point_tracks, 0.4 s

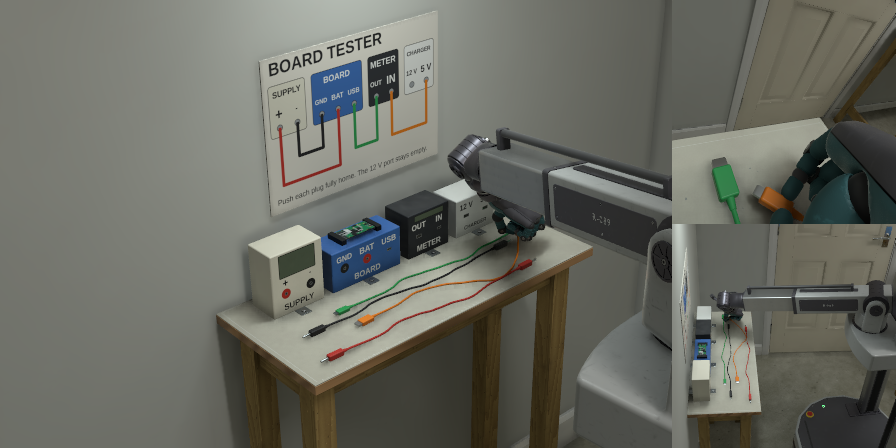R 366 25 2164, 0 74 68, 98 12 -13, 0, tips 18 36 104, 19 59 104, 7 33 76, -8 29 69, -17 30 61. Base. Camera 1041, -4 -89 -46
0: (524.0, 190.4, 2.083)
1: (511.7, 234.9, 2.165)
2: (521.7, 236.1, 2.163)
3: (0.018, 0.036, 0.104)
4: (0.019, 0.059, 0.104)
5: (0.007, 0.033, 0.076)
6: (-0.008, 0.029, 0.069)
7: (-0.017, 0.030, 0.061)
base: (0.000, 0.000, 0.000)

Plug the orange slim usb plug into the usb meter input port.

0: (517.9, 191.6, 2.078)
1: (500.2, 235.7, 2.159)
2: (509.8, 235.5, 2.162)
3: (0.018, 0.037, 0.103)
4: (0.020, 0.056, 0.103)
5: (0.007, 0.033, 0.075)
6: (-0.009, 0.029, 0.068)
7: (-0.017, 0.031, 0.062)
